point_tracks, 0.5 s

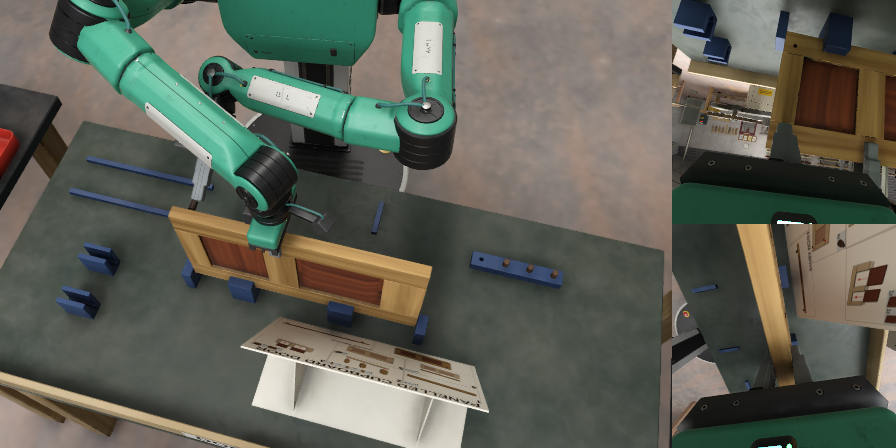R -99 33 1105, 0 47 88, -26 85 -45, 21. L -245 -54 1158, -22 97 3, 97 22 -12, 0. Base. Camera 1244, -1 -47 -88
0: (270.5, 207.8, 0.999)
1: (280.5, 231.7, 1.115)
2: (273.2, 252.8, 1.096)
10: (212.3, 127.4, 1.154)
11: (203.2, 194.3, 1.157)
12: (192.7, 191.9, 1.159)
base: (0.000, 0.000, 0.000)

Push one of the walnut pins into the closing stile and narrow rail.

0: (270.8, 209.3, 1.003)
1: (279.1, 237.9, 1.114)
2: (275.6, 248.2, 1.105)
10: (207.8, 139.0, 1.144)
11: (198.5, 206.5, 1.146)
12: (187.9, 204.0, 1.148)
